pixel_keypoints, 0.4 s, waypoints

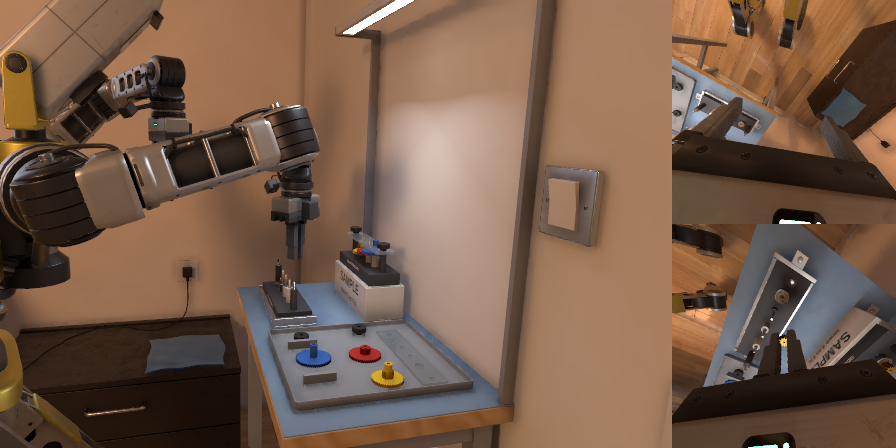R -86 61 1046, -4 98 18, 52 -14 85, 10. L -343 -95 1020, -3 98 18, -59 -17 79, 110. Base. Camera 1168, 3 -98 -18

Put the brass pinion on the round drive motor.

R444478532441561537447558527 L332341500 B500500500
